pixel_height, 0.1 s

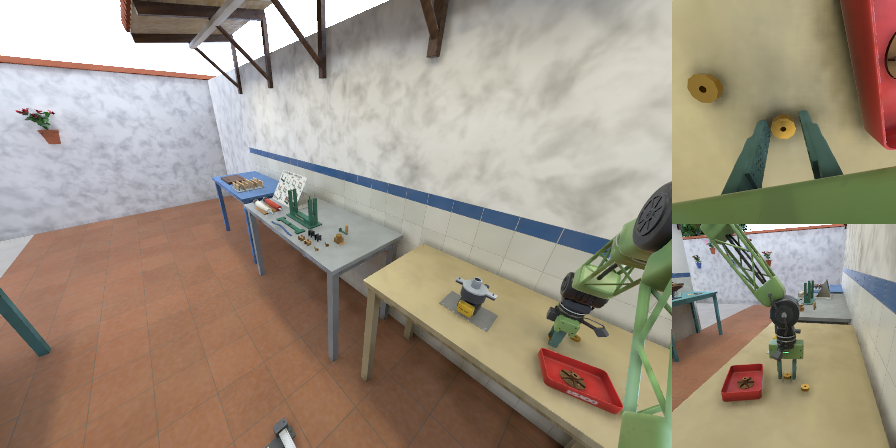R 786 738 549, 0 100 0, -65 0 -76, 38. Base. Camera 740, 0 43 90, 100 0 0

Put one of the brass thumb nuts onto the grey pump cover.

R551340003500500500485
